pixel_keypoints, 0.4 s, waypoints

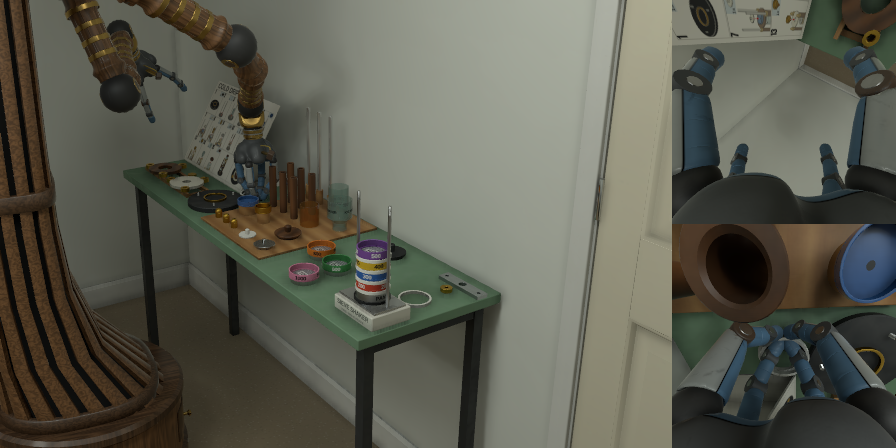R -240 -90 2707, 5 95 29, -97 -2 24, 6, tips 0 -15 178, 14 -2 178, 0 10 178, -10 0 179. L -621 -437 2960, 18 56 81, 12 80 -58, 195, tips 0 110 179, 110 0 179, 0 -110 179, -110 0 179. Base. Camera 951, 0 -93 -37

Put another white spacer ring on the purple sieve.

R419384496424441496419441495t500513493i483506490m499479486r522498486 L303269500 B500500500
